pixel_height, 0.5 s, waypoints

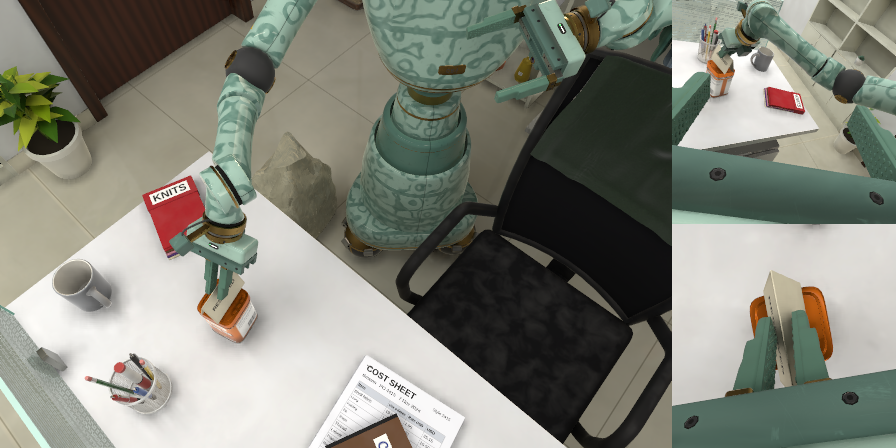R -228 808 336, -23 86 -46, -89 1 45, 14. L 218 536 587, -95 18 -24, -27 -18 95, 110. Camera 977, -2 87 50, 100 2 0

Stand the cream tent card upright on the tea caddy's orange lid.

R216288168500500500531 L488061441
